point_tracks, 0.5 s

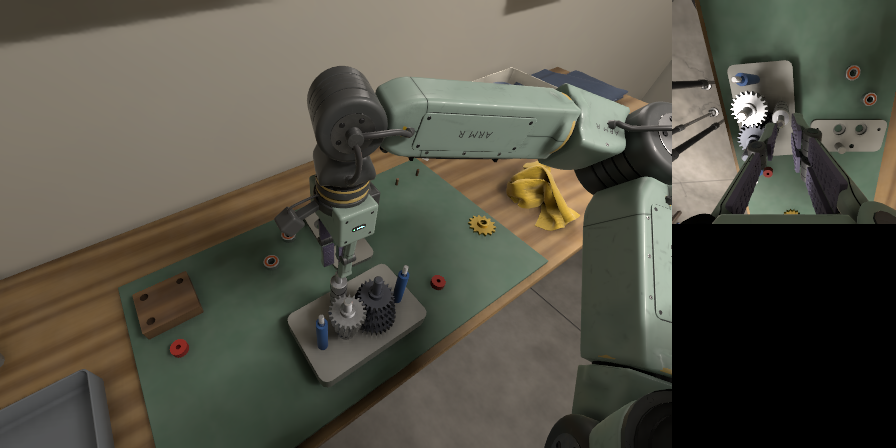R 6 56 502, -1 66 75, -47 -67 58, 19. Base. Camera 1421, 1 -66 -75
0: (340.9, 204.4, 0.412)
1: (345.0, 268.9, 0.491)
2: (333.0, 250.4, 0.513)
base: (0.000, 0.000, 0.000)

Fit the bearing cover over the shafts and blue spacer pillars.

0: (339.9, 173.5, 0.439)
1: (341.6, 250.5, 0.504)
2: (335.3, 213.2, 0.555)
